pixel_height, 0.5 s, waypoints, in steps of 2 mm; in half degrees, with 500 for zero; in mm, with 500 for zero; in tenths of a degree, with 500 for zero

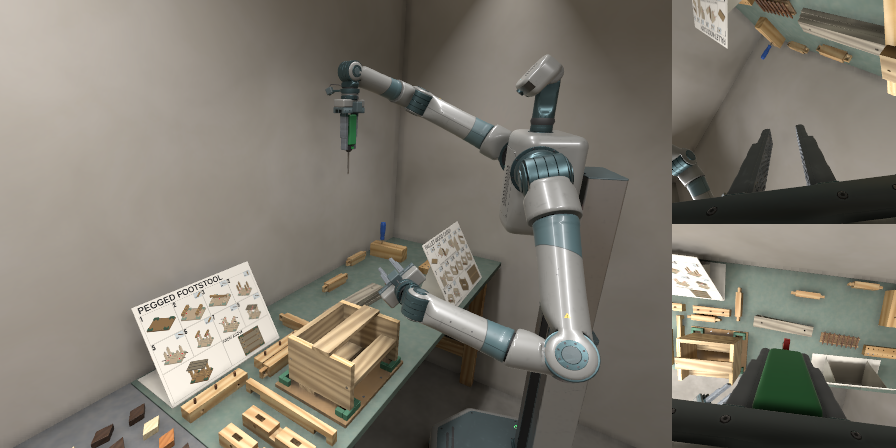R 48 160 1449, -1 100 0, 62 1 79, 42. L 169 502 1123, -16 4 99, -73 66 -15, 34. Base. Camera 823, 0 31 95, 100 -1 0

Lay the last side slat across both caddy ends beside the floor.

R348145332500500500490 L377292135532455455500 B500500500
